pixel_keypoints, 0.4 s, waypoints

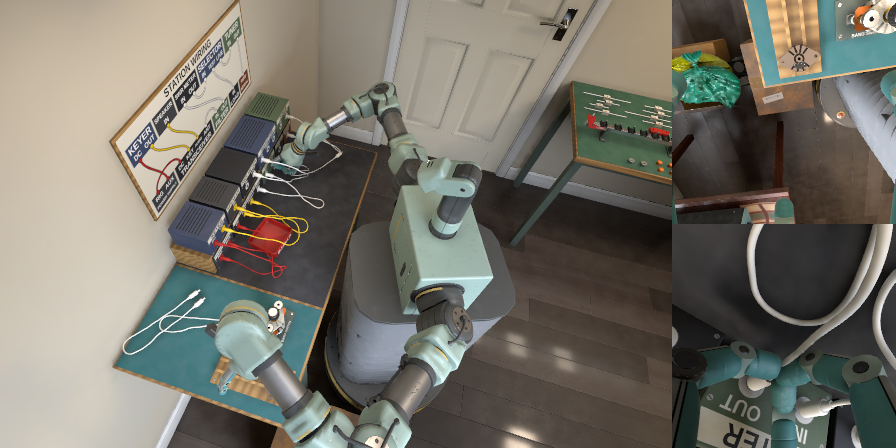R -210 -215 1541, -50 36 78, -21 83 -52, 0, tips 0 -11 132, 0 2 132, -9 5 132. L -164 304 847, -5 56 83, -6 -83 55, 142, tips 0 82 147, 71 -41 147, -71 -41 147. Base. Camera 1190, 5 -56 -83

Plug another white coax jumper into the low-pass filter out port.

R458393501446413500444419500t500504498i495495496m505498497 L414687501 B500500500
